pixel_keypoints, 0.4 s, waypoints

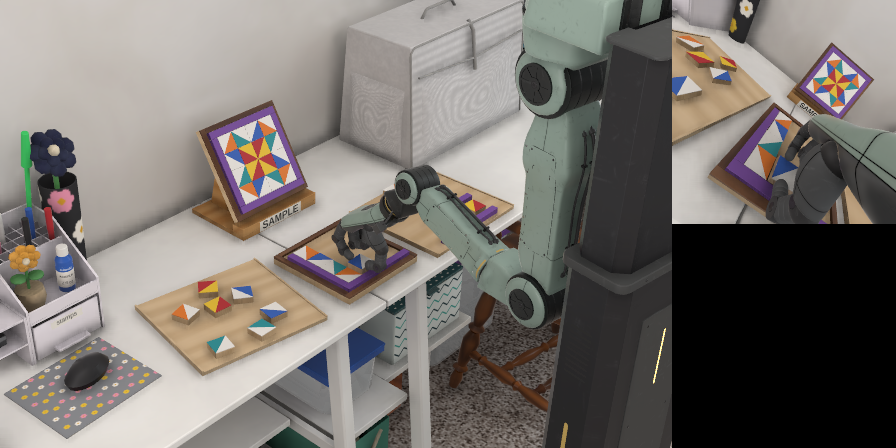R 51 84 2239, -1 85 53, -74 -36 57, 20, tips 22 29 129, 23 83 131, 8 53 76, -13 52 68. Base. Camera 1283, 1 -85 -53

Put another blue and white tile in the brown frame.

R524492502527568504519561500t500503499i500495498m500500501r500500500 B500500500
